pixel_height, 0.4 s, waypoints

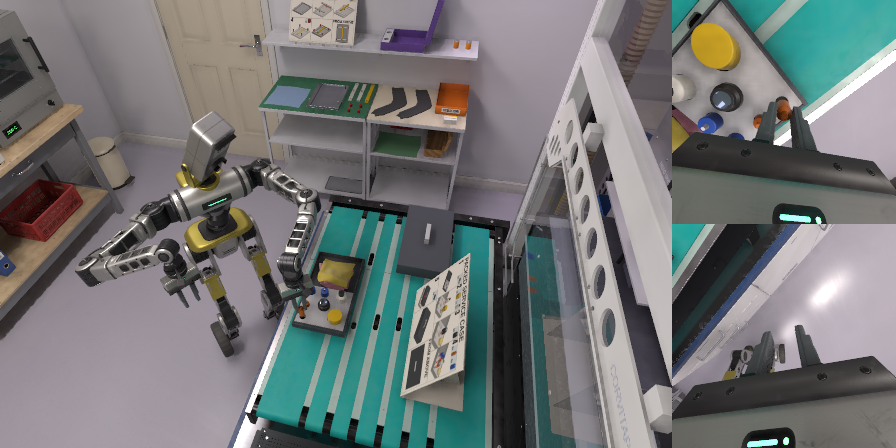R -529 1188 823, 14 97 -22, -74 -4 -68, 31. L -174 1286 850, 8 98 -19, -92 0 -39, 20. Base. Camera 1370, -3 71 70, 100 4 0

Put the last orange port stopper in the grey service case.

R191299182 L300310063500500500496 B500500500
